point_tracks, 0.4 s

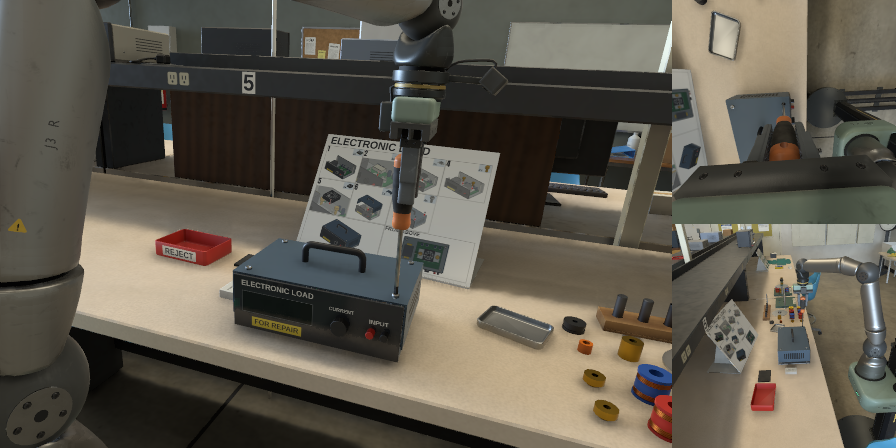R 97 -43 588, -5 95 31, -29 28 -92, 32. Base. Camera 388, 6 -95 -30
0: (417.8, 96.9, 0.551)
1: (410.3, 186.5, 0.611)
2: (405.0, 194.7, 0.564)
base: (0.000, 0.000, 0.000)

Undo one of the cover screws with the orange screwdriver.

0: (417.9, 98.0, 0.555)
1: (396.8, 187.6, 0.607)
2: (420.0, 194.4, 0.576)
